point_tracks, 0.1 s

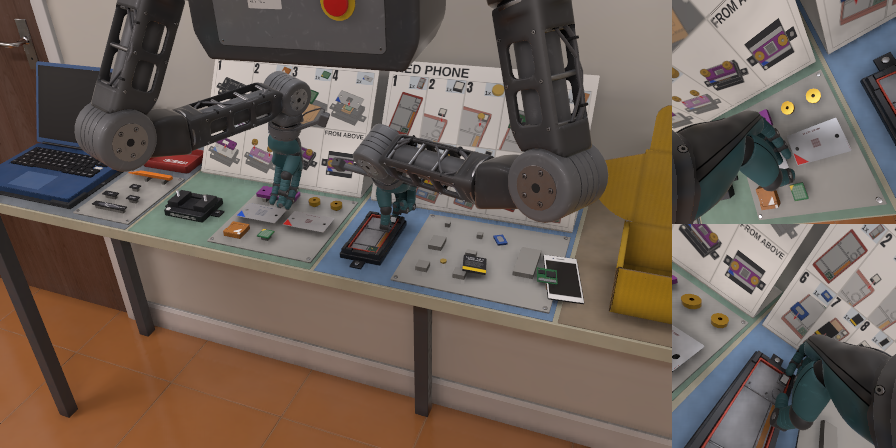R 113 -1 1343, 4 89 46, 41 -43 80, 18, tips 17 24 106, 17 70 108, 6 44 74, -10 40 66. L -106 -46 1373, -19 98 -7, -11 -9 -99, 15, tips 15 -32 124, 21 -62 126, 4 -62 125, -12 -63 122. Camera 743, -7 -84 -54
0: (391.7, 167.0, 1.287)
1: (388.2, 226.6, 1.328)
2: (394.7, 218.5, 1.358)
3: (0.017, 0.024, 0.106)
4: (0.017, 0.070, 0.108)
5: (0.006, 0.044, 0.074)
6: (-0.010, 0.040, 0.066)
10: (294.5, 143.4, 1.382)
11: (281.6, 199.3, 1.356)
12: (284.7, 201.4, 1.391)
13: (0.015, -0.032, 0.124)
14: (0.021, -0.062, 0.126)
15: (0.004, -0.062, 0.125)
16: (-0.012, -0.063, 0.122)

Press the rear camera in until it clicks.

0: (391.6, 166.6, 1.287)
1: (388.1, 226.2, 1.327)
2: (394.7, 218.1, 1.357)
5: (0.006, 0.044, 0.075)
6: (-0.010, 0.040, 0.067)
10: (294.5, 143.4, 1.382)
11: (281.6, 199.3, 1.356)
12: (284.7, 201.5, 1.391)
13: (0.015, -0.031, 0.124)
14: (0.021, -0.062, 0.125)
16: (-0.013, -0.062, 0.122)
